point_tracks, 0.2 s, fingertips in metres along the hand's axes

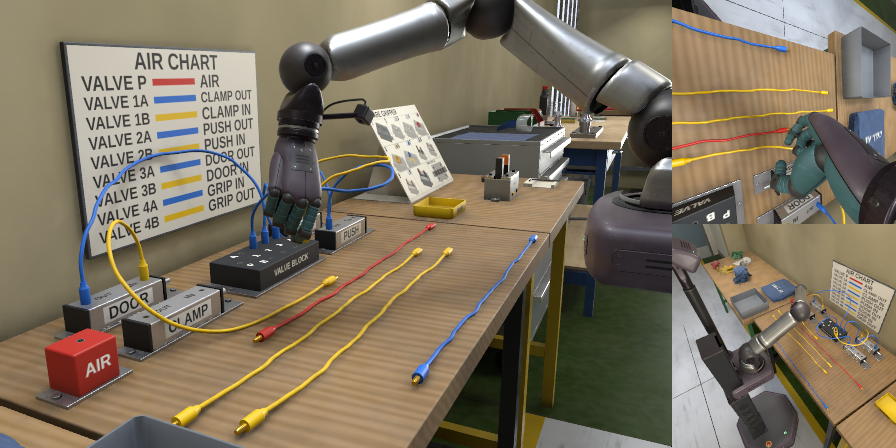R -71 9 898, -33 76 56, 24 64 -73, 15, tips 17 26 107, 17 68 108, 6 44 75, -10 40 66, -22 39 59. Base. Camera 366, -2 -97 -24
0: (312.4, 164.2, 0.830)
1: (285.9, 221.9, 0.910)
2: (290.1, 236.8, 0.885)
3 thumb: (0.017, 0.026, 0.107)
4 index: (0.017, 0.068, 0.108)
5 middle: (0.006, 0.044, 0.075)
6 ring: (-0.010, 0.040, 0.066)
7 little: (-0.022, 0.039, 0.059)
base: (0.000, 0.000, 0.000)

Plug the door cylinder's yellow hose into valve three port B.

0: (321.2, 157.9, 0.853)
1: (300.7, 218.3, 0.932)
2: (309.2, 231.7, 0.908)
5 middle: (0.006, 0.044, 0.074)
6 ring: (-0.010, 0.041, 0.065)
7 little: (-0.021, 0.039, 0.059)
